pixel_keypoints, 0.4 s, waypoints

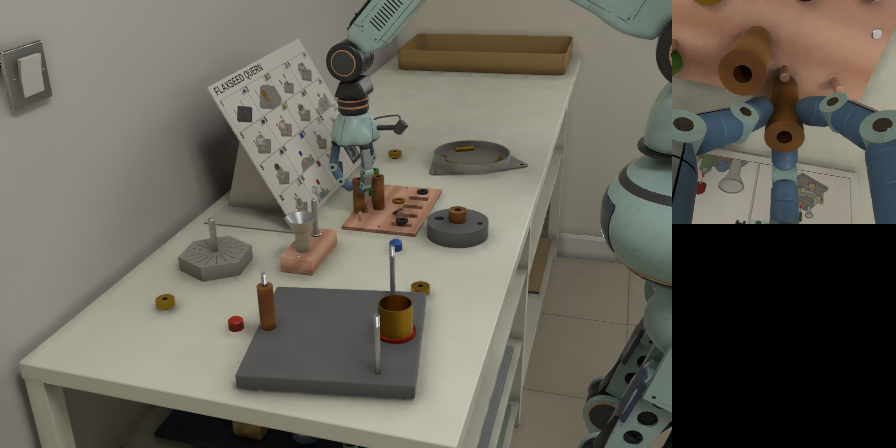R 44 -80 1569, 7 91 41, -58 37 -72, 18, tips 0 -16 146, 15 9 146, -14 9 146. Base. Camera 647, -5 -91 -41

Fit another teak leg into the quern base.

R517340495524424492518430499t500510495i487493494m512491494
